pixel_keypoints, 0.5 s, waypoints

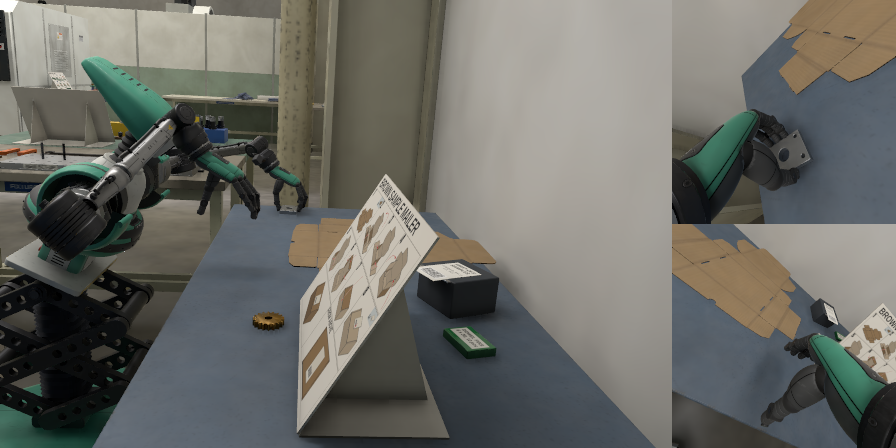R -241 -29 1217, -6 97 26, 100 4 6, 96, tips 15 -12 123, 21 106 124, 4 106 125, -13 107 122, -28 104 102. L -154 -55 1795, -1 96 27, -100 -2 3, 50, tips 14 -14 124, 21 -79 125, 4 -79 126, -12 -78 122, -27 -75 109. Base. Camera 1232, 6 -97 -26

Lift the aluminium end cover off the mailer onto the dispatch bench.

R392399500 L452421500439473500466475500t501512500i500490500m500491500r500489500l500484500
